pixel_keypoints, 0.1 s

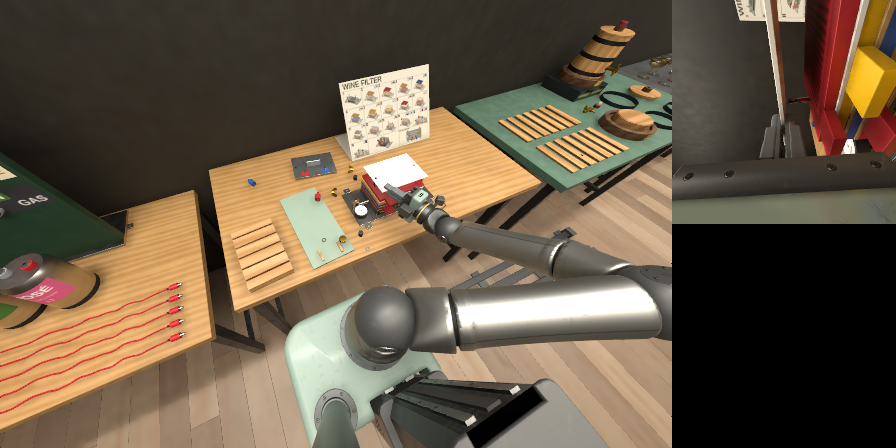R 170 -115 730, -69 -60 40, 0 56 83, 3. Base. Camera 677, 0 -56 -83

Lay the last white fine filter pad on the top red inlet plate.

R581478507551443506549453516 B500500500
